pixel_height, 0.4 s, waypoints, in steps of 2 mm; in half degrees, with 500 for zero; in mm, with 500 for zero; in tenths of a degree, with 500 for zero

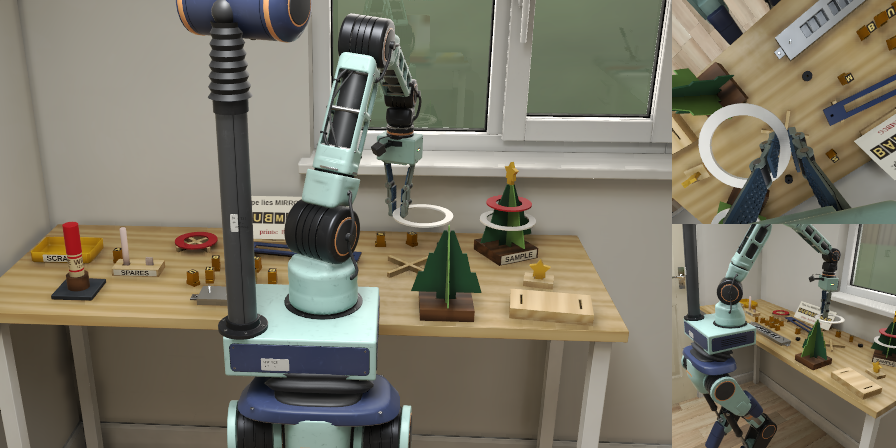R 146 673 1808, 0 100 1, -90 0 44, 17. Base. Camera 1658, 0 37 93, 100 1 0

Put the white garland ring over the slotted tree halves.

R423193527499542500493 B500500500
